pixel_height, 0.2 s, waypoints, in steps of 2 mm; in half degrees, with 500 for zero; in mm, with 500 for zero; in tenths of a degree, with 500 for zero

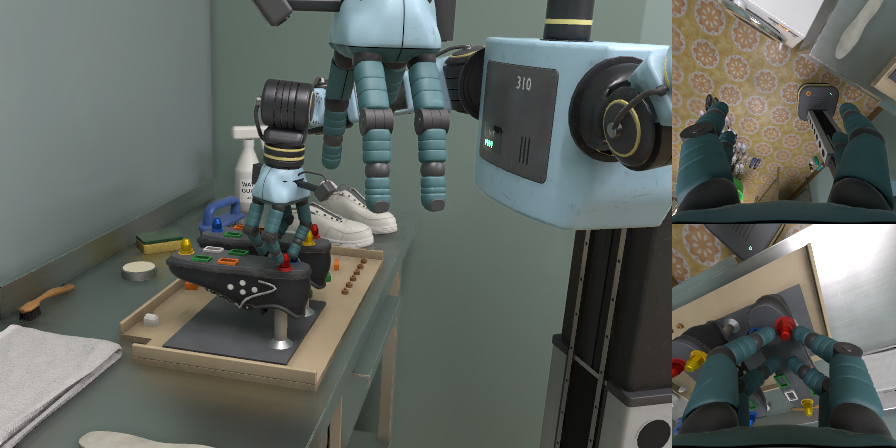R -79 333 979, -7 100 5, -58 0 -82, 17, tips 18 -17 131, 19 17 131, -19 10 129, -19 -11 129. L 33 101 485, 0 100 0, -23 0 97, 112, tips 19 66 131, 19 -66 131, -19 -66 131, -19 66 131. Base. Camera 1413, 1 28 96, 100 -3 0

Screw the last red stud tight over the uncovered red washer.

R273250540500436500499t500501500i500500500m500501500r500499500 L376169656 B500500500
